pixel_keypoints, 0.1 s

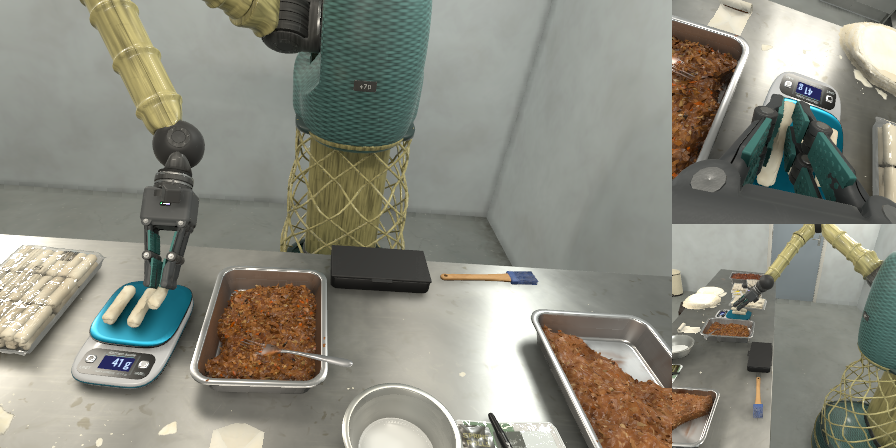R -286 87 742, -5 97 -22, -100 -6 -4, 12. Camera 598, 8 -84 -54

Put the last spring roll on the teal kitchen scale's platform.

R335476503334582503317580503
